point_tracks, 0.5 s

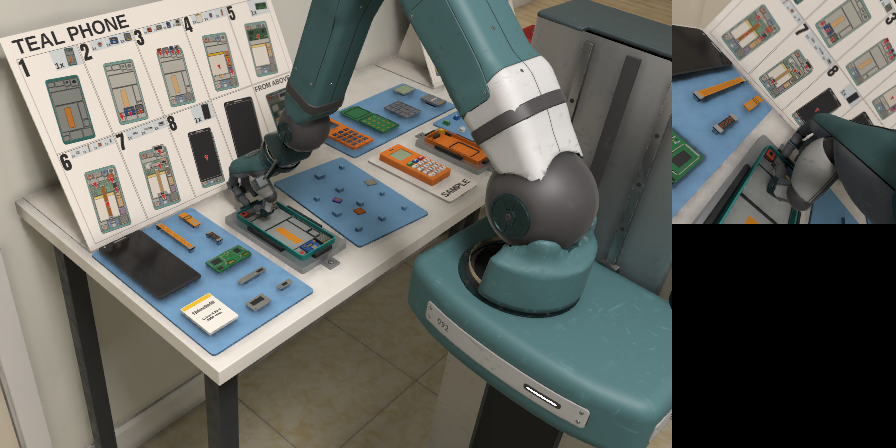R -142 -24 1207, -1 78 63, -73 -43 53, 6, tips 18 32 107, 19 61 108, 7 44 67. Base. Camera 1507, 7 -81 -58
0: (247.3, 149.8, 1.132)
1: (257.3, 212.2, 1.200)
2: (247.1, 205.9, 1.214)
3: (0.018, 0.032, 0.107)
4: (0.019, 0.061, 0.108)
5: (0.007, 0.044, 0.067)
base: (0.000, 0.000, 0.000)

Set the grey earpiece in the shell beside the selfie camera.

0: (247.2, 145.3, 1.127)
1: (257.4, 208.2, 1.196)
2: (247.0, 201.7, 1.210)
3: (0.018, 0.031, 0.106)
4: (0.018, 0.063, 0.108)
5: (0.007, 0.044, 0.069)
